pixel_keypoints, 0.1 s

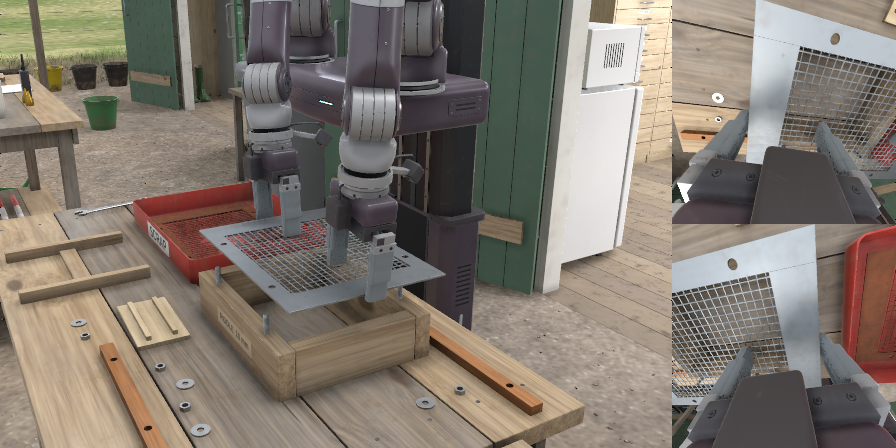R -96 -3 1167, 6 97 24, -49 -18 85, 94. L 27 66 963, -7 90 43, -49 -41 77, 94. Base. Camera 532, 0 -94 -34

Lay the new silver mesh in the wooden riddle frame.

R443398494464516492434499493 L534464503506555503547612508 B500500500
